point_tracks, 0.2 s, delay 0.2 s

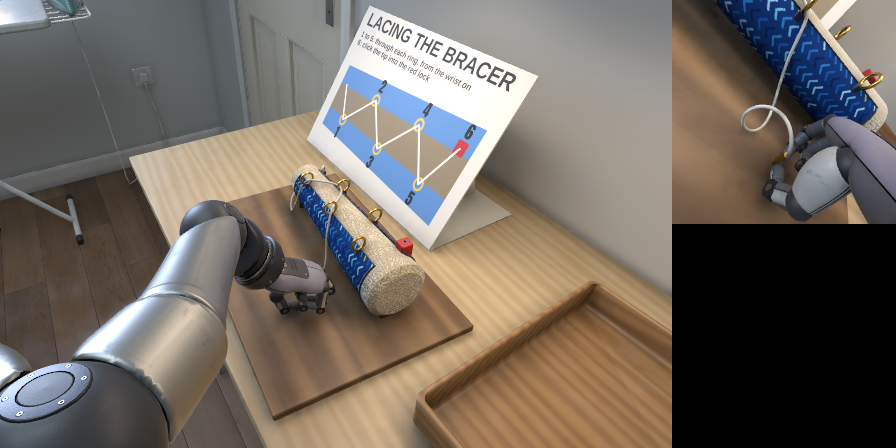R -45 120 640, -1 77 64, 96 -17 23, 3, tips 15 30 90, 15 54 91, 5 37 57, -9 35 50. Base. Camera 509, 1 -77 -63
0: (299.2, 245.3, 0.564)
1: (294.6, 310.7, 0.637)
2: (310.5, 307.2, 0.643)
3: (0.015, 0.030, 0.090)
4: (0.015, 0.054, 0.091)
5: (0.005, 0.037, 0.057)
6: (-0.009, 0.035, 0.050)
base: (0.000, 0.000, 0.000)

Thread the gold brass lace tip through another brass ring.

0: (298.4, 242.7, 0.568)
1: (293.6, 308.1, 0.642)
2: (309.9, 304.5, 0.647)
4: (0.014, 0.055, 0.092)
5: (0.005, 0.037, 0.056)
